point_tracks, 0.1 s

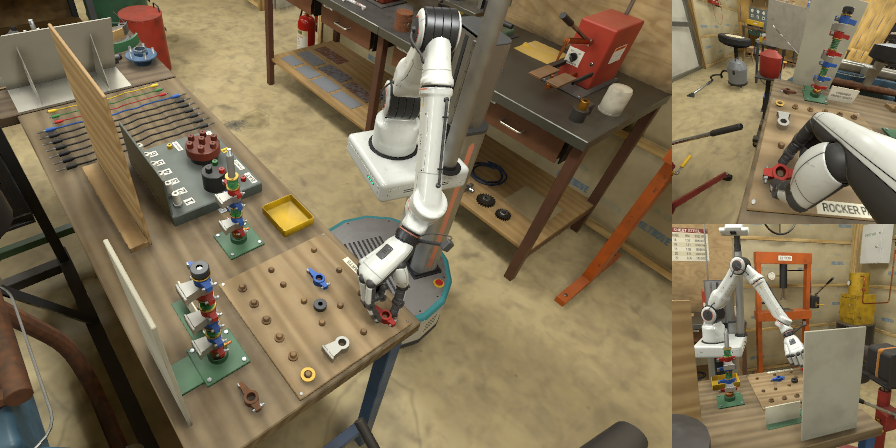R 124 227 1148, 8 91 41, -92 22 -32, 12, tips 21 41 176, 22 87 178, 9 62 101, -14 57 89, -30 56 80. Base. Camera 983, 8 -70 -71
0: (382.3, 271.4, 1.100)
1: (389.5, 310.6, 1.154)
2: (378.3, 314.1, 1.143)
3: (0.021, 0.041, 0.176)
4: (0.022, 0.087, 0.178)
5: (0.009, 0.062, 0.101)
6: (-0.014, 0.057, 0.089)
7: (-0.030, 0.056, 0.080)
base: (0.000, 0.000, 0.000)

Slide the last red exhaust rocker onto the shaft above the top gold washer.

0: (382.6, 270.2, 1.097)
1: (387.7, 310.3, 1.149)
2: (380.7, 312.5, 1.142)
3: (0.022, 0.054, 0.173)
4: (0.023, 0.076, 0.175)
5: (0.009, 0.062, 0.097)
6: (-0.014, 0.058, 0.085)
7: (-0.029, 0.057, 0.077)
